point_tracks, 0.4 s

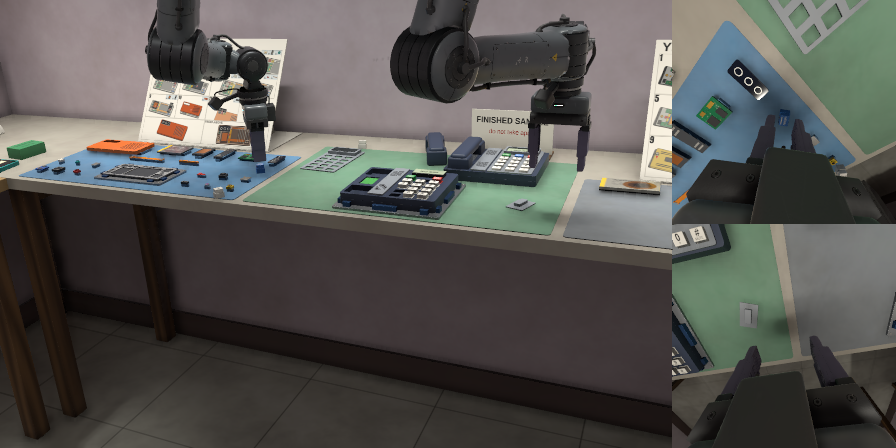R 396 -112 1264, 6 92 38, 91 11 -40, 71. L -179 -162 1639, 6 93 38, 20 36 -91, 26. Base. Camera 494, -6 -93 -38
0: (560.5, 93.9, 1.218)
1: (530.2, 158.5, 1.282)
2: (582.7, 162.3, 1.245)
10: (252.6, 102.2, 1.594)
11: (258.9, 156.0, 1.618)
12: (256.9, 150.7, 1.660)
base: (0.000, 0.000, 0.000)

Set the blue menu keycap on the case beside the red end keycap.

0: (560.3, 94.0, 1.218)
1: (530.0, 158.6, 1.282)
2: (582.5, 162.4, 1.245)
10: (252.8, 109.8, 1.600)
11: (259.0, 163.3, 1.624)
12: (257.1, 157.8, 1.666)
